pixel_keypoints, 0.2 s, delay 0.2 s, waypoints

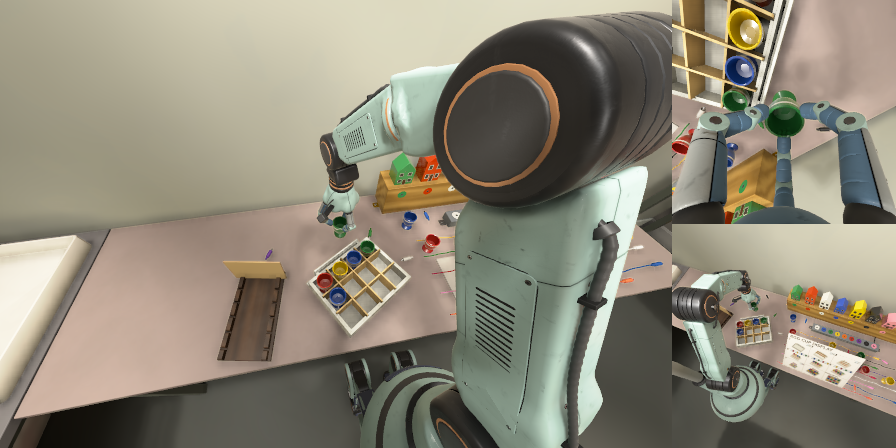R 14 -7 665, 1 59 81, -50 -70 51, 39, tips 0 -27 146, 25 14 146, -23 13 146. Base. Camera 685, 0 -60 -80

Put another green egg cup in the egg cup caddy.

R516490359519540385510522378t500514494i480489491m520489490 B499500500
